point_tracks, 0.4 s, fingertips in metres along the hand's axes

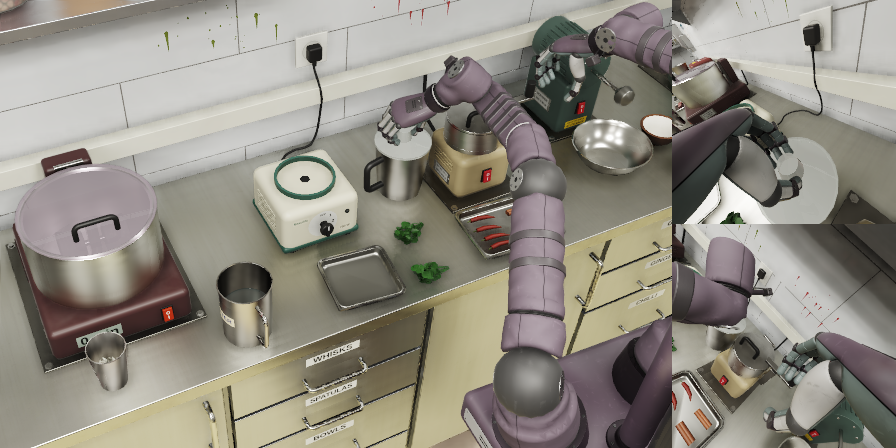R 480 -295 1850, -9 66 74, -68 -59 45, 49, tips 15 10 140, 21 74 141, 4 74 141, -12 74 136, -27 77 121. L 159 -217 1982, -4 46 89, 100 1 4, 29, tips 16 -19 140, 22 -63 140, 3 -64 140, -12 -58 136, -27 -62 120. Camera 1399, 3 -72 -70
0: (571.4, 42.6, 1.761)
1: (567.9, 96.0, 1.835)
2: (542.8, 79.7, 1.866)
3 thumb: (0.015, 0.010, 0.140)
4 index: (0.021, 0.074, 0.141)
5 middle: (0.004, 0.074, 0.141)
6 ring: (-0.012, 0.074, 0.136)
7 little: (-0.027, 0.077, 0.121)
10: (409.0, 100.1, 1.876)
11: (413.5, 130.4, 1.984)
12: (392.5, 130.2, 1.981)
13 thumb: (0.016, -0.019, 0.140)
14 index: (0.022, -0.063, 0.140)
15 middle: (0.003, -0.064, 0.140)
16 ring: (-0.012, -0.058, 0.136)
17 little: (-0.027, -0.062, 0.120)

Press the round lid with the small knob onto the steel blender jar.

0: (571.1, 42.6, 1.762)
1: (567.7, 96.0, 1.836)
2: (542.6, 79.7, 1.866)
4 index: (0.021, 0.075, 0.141)
10: (408.0, 106.4, 1.888)
11: (409.5, 136.3, 1.995)
12: (394.9, 136.2, 1.994)
13 thumb: (0.017, -0.039, 0.136)
14 index: (0.021, -0.053, 0.137)
15 middle: (0.004, -0.058, 0.139)
